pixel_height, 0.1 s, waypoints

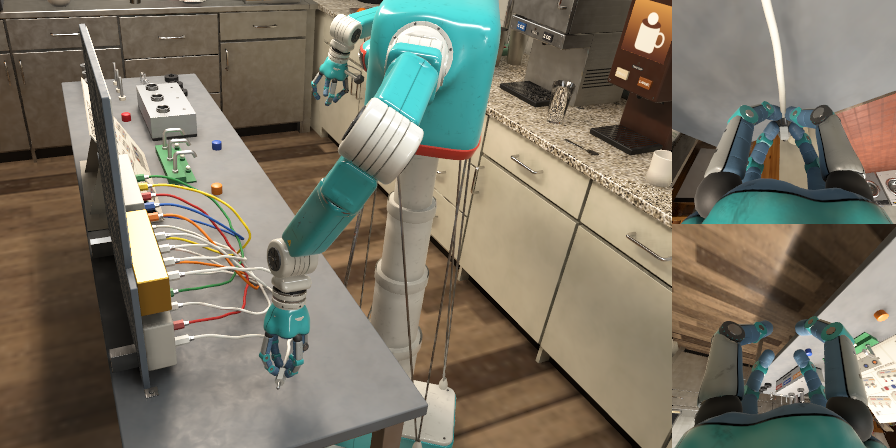R 14 637 1752, -19 97 14, -97 -17 -15, 38, tips 0 -25 123, 26 0 123, 0 26 123, -26 0 123. L -43 807 811, -3 97 -25, 81 17 56, 12, tips 0 10 122, 11 0 121, 0 -16 123, -16 0 122. Base. Camera 881, 3 52 85, 100 -6 0

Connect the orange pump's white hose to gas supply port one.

R326097244500500500501t500500500i500500500m500500500r500500500 L278349104500517500488t500484490i477500484m500527483r526500484 B499500500
